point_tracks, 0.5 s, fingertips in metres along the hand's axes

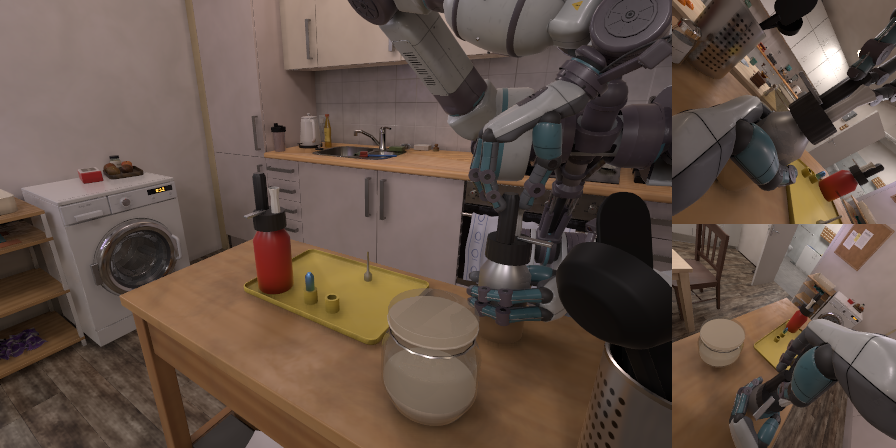R 261 -38 551, 3 95 32, -94 -8 32, 16, tips 15 37 152, 31 72 154, 5 73 155. L 248 109 633, -93 -3 38, 36 -34 87, 42, tips 22 -23 152, 31 -89 154, 6 -82 153. Base. Camera 409, -3 -94 -34
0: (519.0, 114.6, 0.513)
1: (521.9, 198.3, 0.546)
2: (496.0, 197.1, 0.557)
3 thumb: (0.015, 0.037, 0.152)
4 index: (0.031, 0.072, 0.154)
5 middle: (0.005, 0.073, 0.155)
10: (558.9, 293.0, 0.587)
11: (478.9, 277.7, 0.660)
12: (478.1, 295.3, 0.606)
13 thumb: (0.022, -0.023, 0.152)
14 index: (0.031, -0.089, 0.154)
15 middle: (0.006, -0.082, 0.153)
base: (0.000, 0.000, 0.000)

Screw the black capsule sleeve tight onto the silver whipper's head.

0: (518.5, 114.6, 0.513)
1: (522.4, 198.3, 0.546)
2: (495.1, 197.0, 0.558)
3 thumb: (0.015, 0.035, 0.153)
4 index: (0.031, 0.074, 0.154)
5 middle: (0.005, 0.074, 0.155)
10: (558.4, 293.6, 0.588)
11: (478.3, 278.2, 0.660)
12: (477.8, 296.3, 0.604)
13 thumb: (0.022, -0.022, 0.152)
14 index: (0.031, -0.090, 0.154)
15 middle: (0.006, -0.083, 0.153)
